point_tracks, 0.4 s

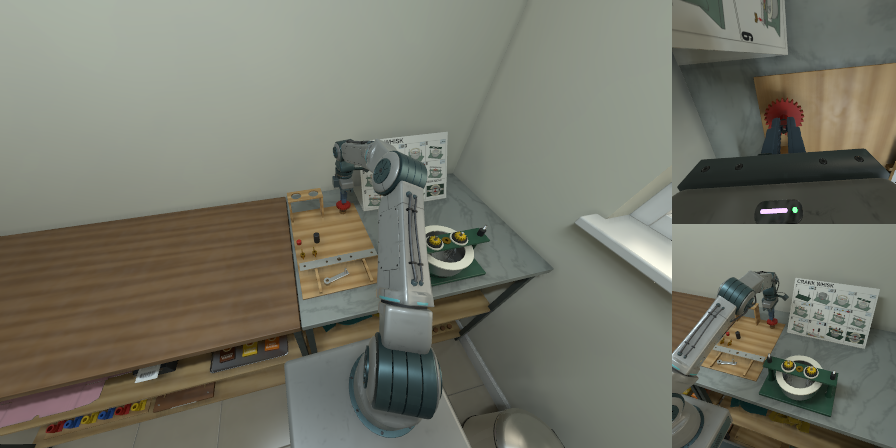R 32 -107 960, 0 70 72, 23 70 -68, 9. Base. Head -14 46. Camera 696, 0 -70 -72
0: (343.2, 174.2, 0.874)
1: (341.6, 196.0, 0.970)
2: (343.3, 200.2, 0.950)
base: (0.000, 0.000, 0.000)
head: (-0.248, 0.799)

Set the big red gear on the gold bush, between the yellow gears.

0: (343.5, 161.2, 0.833)
1: (342.1, 186.0, 0.926)
2: (343.4, 188.8, 0.912)
